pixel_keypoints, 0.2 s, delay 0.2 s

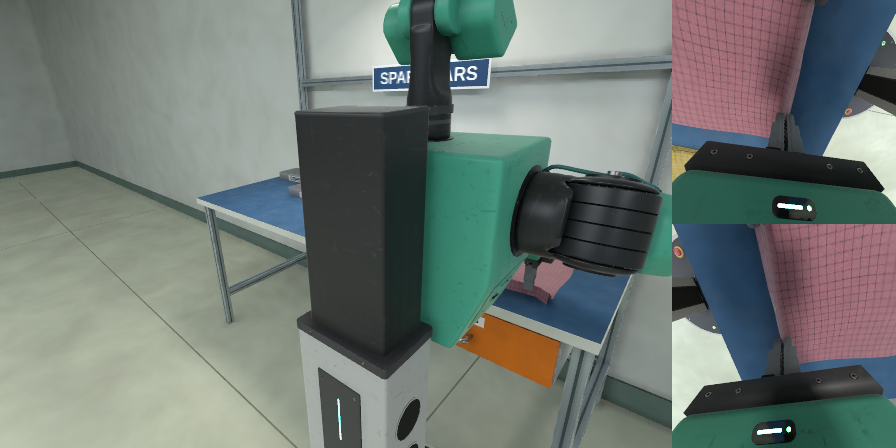R 489 154 933, 3 94 34, 68 -27 69, 3. L 387 124 1024, 3 94 34, -66 27 -70, 2. Base. Camera 1332, -5 -93 -36

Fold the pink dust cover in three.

R703498512694568503697562509 L648481512641544509642542503 B500500500
